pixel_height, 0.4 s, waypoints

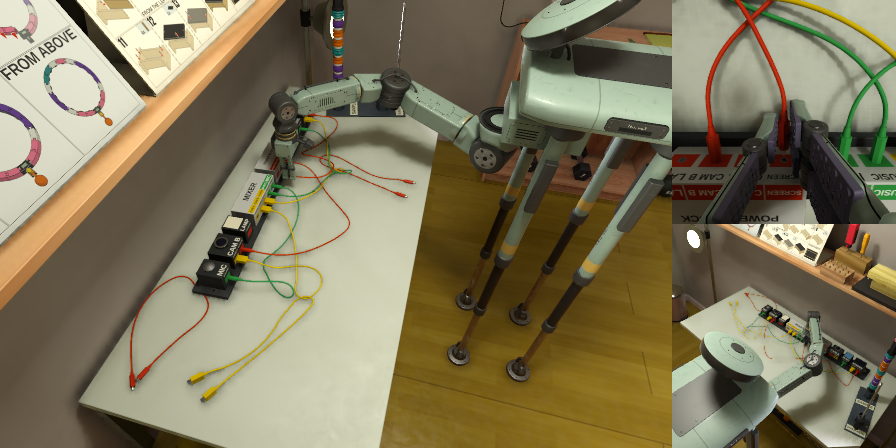R -157 926 1088, 0 100 0, -22 0 -97, 10. Base. Camera 984, 0 73 68, 100 1 0

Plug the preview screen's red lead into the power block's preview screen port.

R289172056500500500490 B500500500
